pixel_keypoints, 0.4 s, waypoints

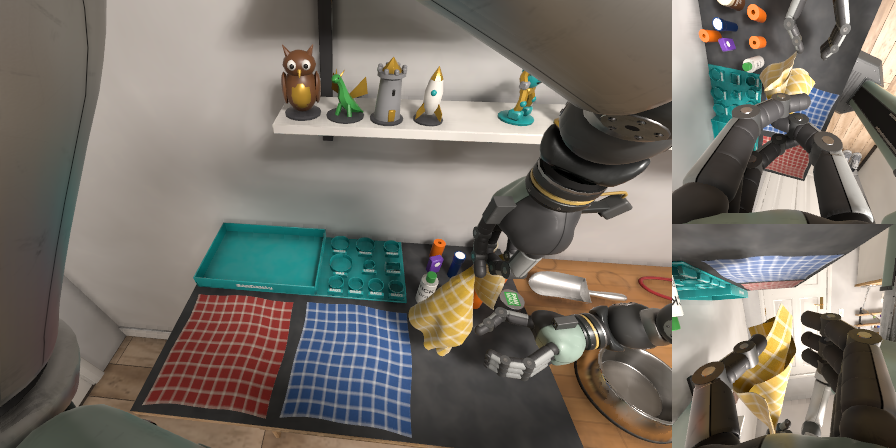R 284 223 536, -96 21 17, 2 69 -73, 36, tips 0 -28 145, 23 26 147, 0 26 146, -23 26 146. L 222 54 408, 2 59 80, -1 80 -59, 0, tips 0 -5 140, 23 15 138, 0 -16 152, -23 15 139. Base. Camera 651, 0 -72 -69

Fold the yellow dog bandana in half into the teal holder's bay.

R696639541626647515643694511t500500500i500499500m500499500r500499500 L702474500t500484488i500500500m500534484r500500500 B500500500
